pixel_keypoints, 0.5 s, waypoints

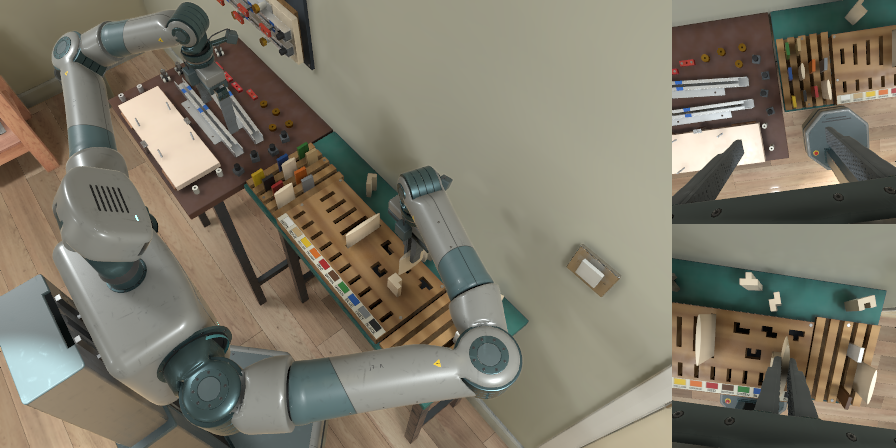R 177 70 1188, 7 54 84, 58 66 -47, 10. L -297 -284 1302, 6 53 84, 60 66 -46, 128. Base. Camera 1200, -6 -53 -84

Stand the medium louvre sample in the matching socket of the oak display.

R519417585518458577523466581 L370278500 B500500500
